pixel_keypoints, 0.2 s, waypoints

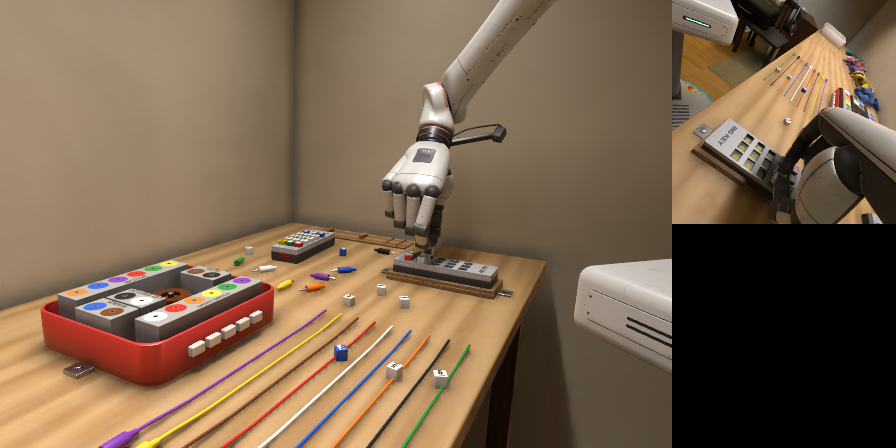R 163 45 895, -2 98 22, -45 19 -87, 0, tips 25 50 155, 26 79 158, 9 64 89, -14 60 80, -31 59 73. Base. Camera 281, 3 -98 -21

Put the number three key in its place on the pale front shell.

R594444500590539505586544499t501513494i502488493m500500500r500500500l501500500 B500500500
